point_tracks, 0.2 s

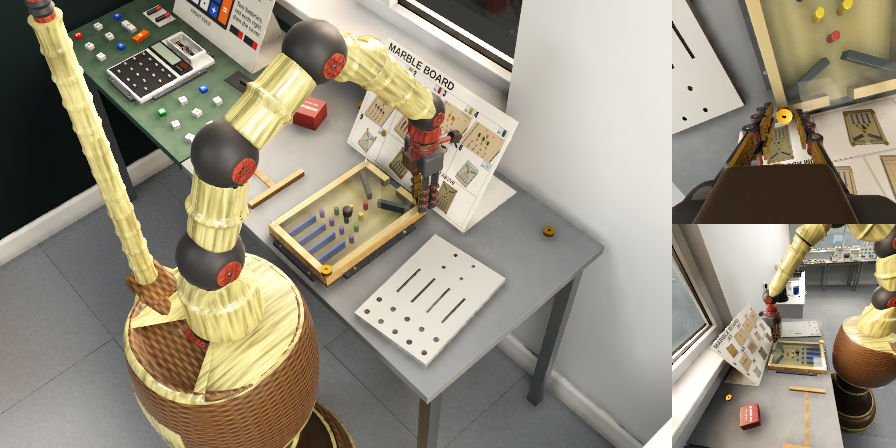R 204 -63 1900, 5 63 77, -47 -67 58, 32. Camera 1499, -5 -64 -77
0: (422.4, 161.4, 1.807)
1: (426.8, 203.5, 1.885)
2: (415.1, 189.3, 1.915)

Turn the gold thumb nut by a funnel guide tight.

0: (422.1, 161.5, 1.807)
1: (424.7, 201.8, 1.888)
2: (416.6, 190.7, 1.911)
